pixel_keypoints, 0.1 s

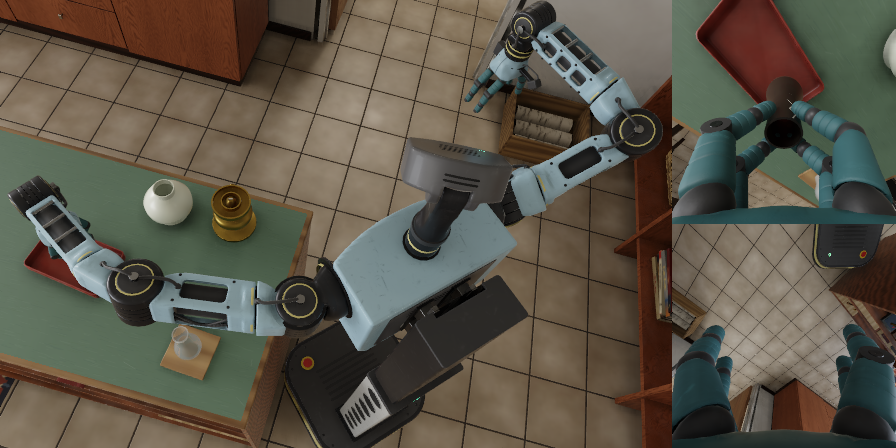R 390 -322 1266, -10 45 89, -86 41 -31, 112, tips 19 -66 131, 19 66 131, -19 66 131, -19 -66 131. L -598 51 1178, -10 45 89, 86 -41 31, 14, tips 19 15 130, 19 -15 130, -19 -10 130, -19 9 130. Base. Camera 1287, 10 -45 -89

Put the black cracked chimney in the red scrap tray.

L223500511247532509238538512t499489496i501520490m501512495r501488495 B500500500
